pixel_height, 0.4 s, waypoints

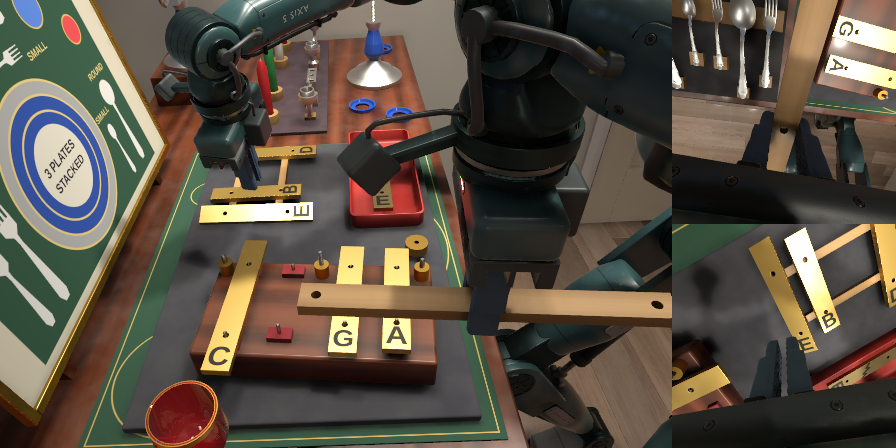R -142 388 578, 5 97 23, 24 -23 94, 7. L 89 287 249, -1 100 0, 9 0 100, 23. Base. Camera 504, -4 64 77, 100 6 0

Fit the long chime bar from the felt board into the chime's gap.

R248195058474475503533 L479300217500500500478 B500500500
